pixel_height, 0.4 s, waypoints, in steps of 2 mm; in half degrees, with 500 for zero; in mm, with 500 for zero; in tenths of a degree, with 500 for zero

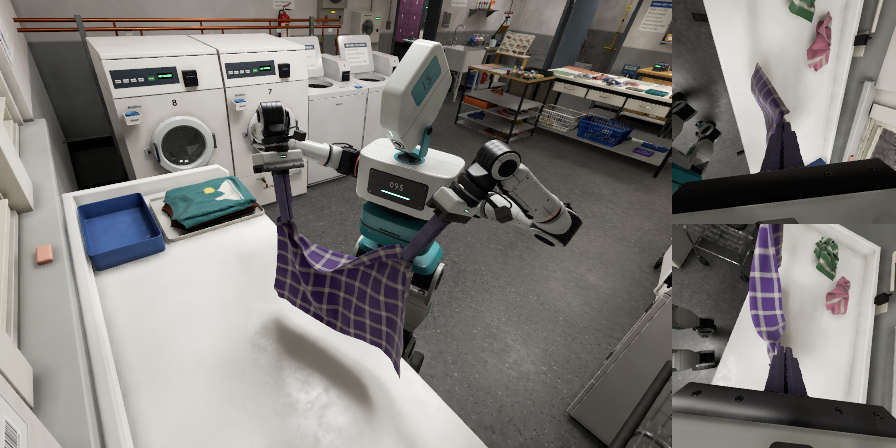R -100 517 776, 18 89 -42, -71 -18 -69, 2. L 187 480 591, -51 86 -7, -66 -45 -60, 3. Base. Camera 1731, 3 57 82, 100 -6 0

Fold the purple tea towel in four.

R280203622489480506499 L410251626516481502501 B500500500
